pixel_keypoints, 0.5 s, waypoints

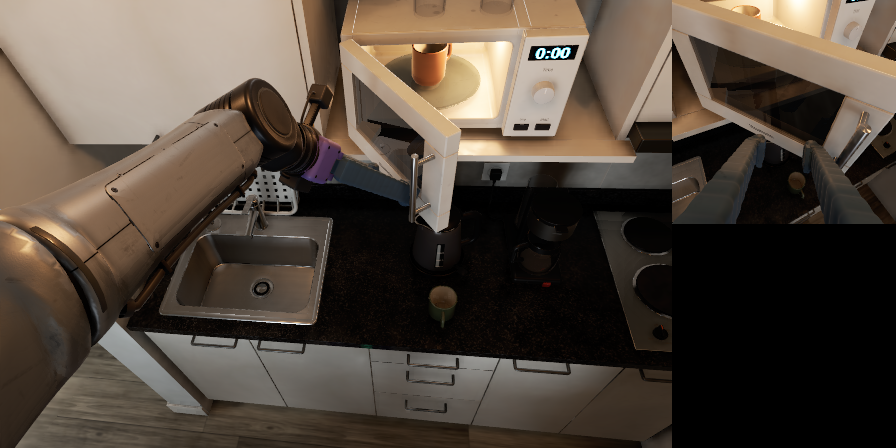R 95 -77 850, 47 6 88, 77 45 -45, 62. Camera 1273, -10 -63 -77

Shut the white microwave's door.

R571380547576388539611411539
